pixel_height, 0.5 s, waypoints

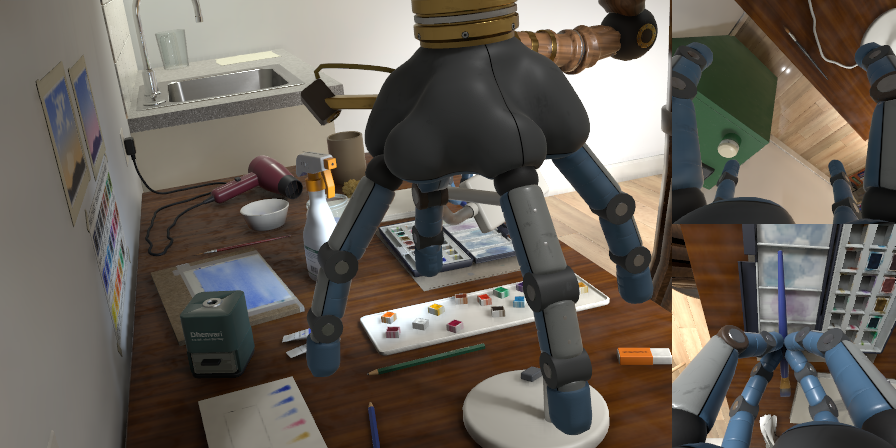R 180 463 1371, 1 100 -3, -86 2 51, 9, tips 0 -14 177, 13 1 177, 2 14 177, -14 -2 177. L 70 237 448, 0 100 0, -23 0 97, 195, tips 0 110 179, 110 0 179, 0 -110 179, -110 0 179. Base. Camera 526, -4 34 94, 99 12 0

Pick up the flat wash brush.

R454225061497504500491t500504498i492499496m498492496r508502496 L483315288 B500500500
